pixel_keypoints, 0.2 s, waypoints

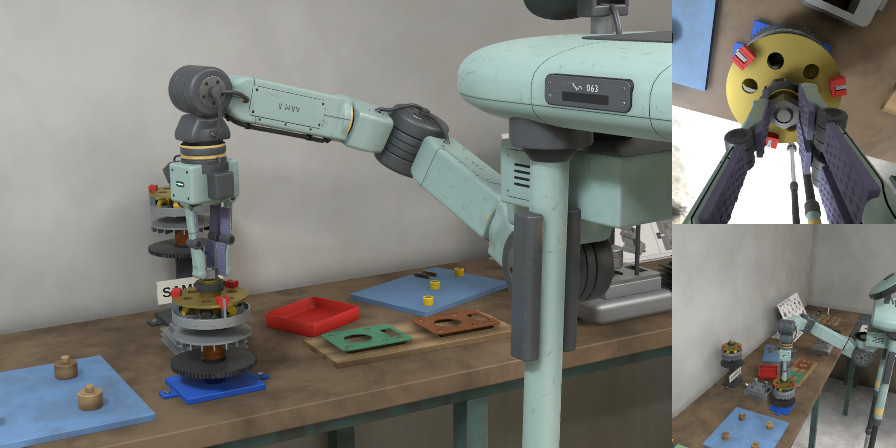R -180 56 1591, 2 98 21, 72 -16 67, 21. Base. Camera 1377, -3 -98 -21

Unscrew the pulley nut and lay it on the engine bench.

R369433500368561500376553500 B500500500
